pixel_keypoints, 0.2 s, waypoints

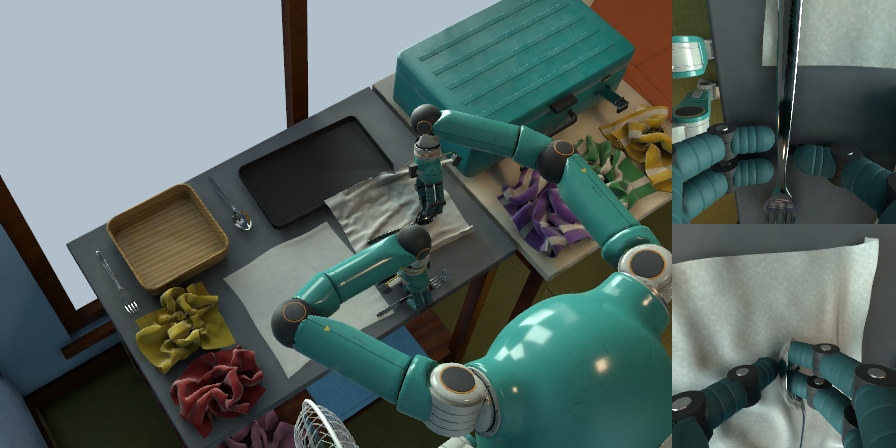R 220 -35 1978, 8 83 55, 37 49 -79, 2, tips 0 -12 144, 12 9 146, -12 5 146. L 170 165 1883, 5 54 84, -52 -70 49, 11, tips 0 15 128, 12 -14 130, -12 -14 130. Base. Camera 2466, 2 -52 -85

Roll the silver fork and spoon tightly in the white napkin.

R590411499588472501594481498t500494501i500506500m500508500 L575569501571603500577614501t500499501i500504500m500504500 B500500500
